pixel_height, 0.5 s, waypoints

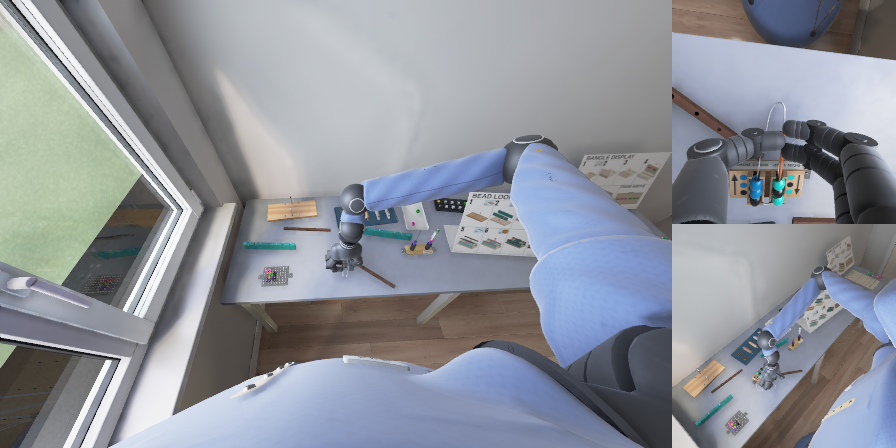R 22 811 410, -9 100 1, -99 -9 -8, 0, tips 0 -10 158, 15 8 160, -15 8 160. Camera 844, 0 79 61, 100 0 0

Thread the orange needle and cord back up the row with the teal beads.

R341260032500500500500t500505497i500496498m500495498
